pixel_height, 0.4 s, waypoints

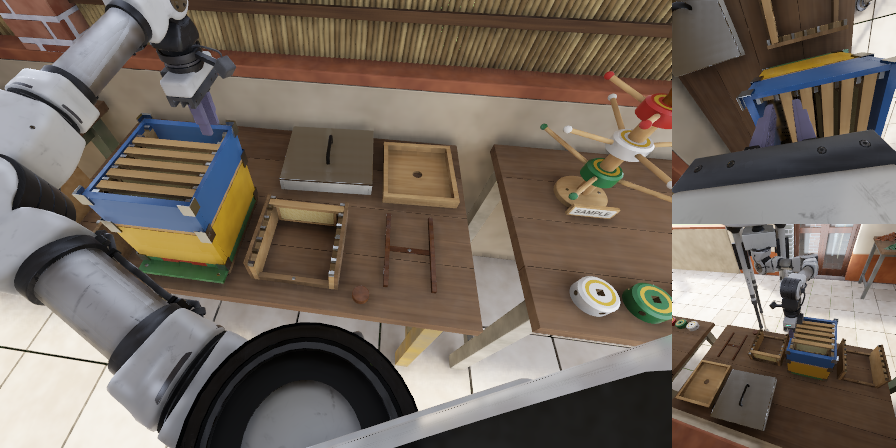R -261 383 527, 0 100 1, -13 1 -99, 24. Base. Head -15 54. Camera 709, 0 81 58, 100 0 0

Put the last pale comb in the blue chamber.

R256145276500500499500 B500500500
